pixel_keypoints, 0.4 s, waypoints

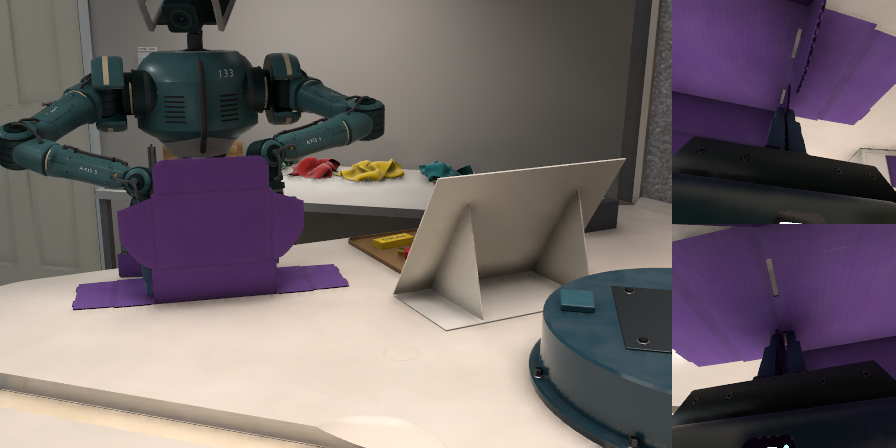R -357 126 1521, 11 99 -3, 96 -10 27, 9. L -128 68 1560, 7 100 1, 98 -7 21, 2. Base. Camera 542, -1 -96 -27

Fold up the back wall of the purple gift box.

R313511501312602502323601500 L433466508441553503433554503 B500500500
